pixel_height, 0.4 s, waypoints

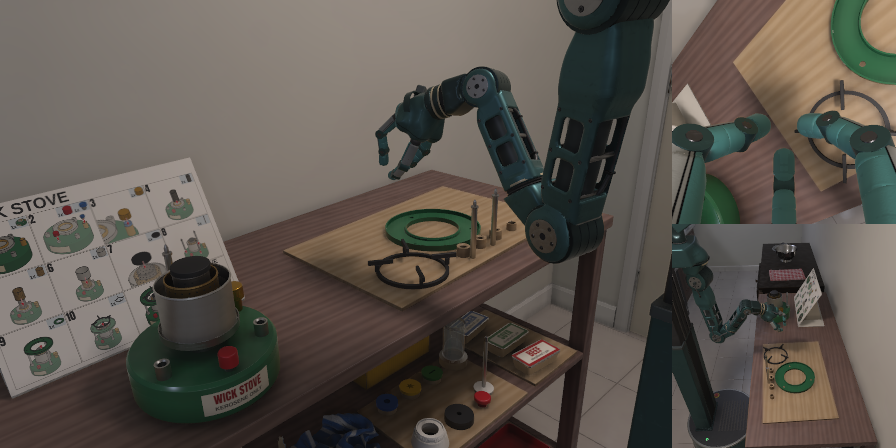R 95 326 1059, -40 85 35, 74 52 -43, 26, tips 0 -22 152, 19 11 153, -19 11 152. Base. Camera 557, -2 39 92, 100 6 0

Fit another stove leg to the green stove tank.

R454169207465538476501t500500500i500500500m500500500 B500500500
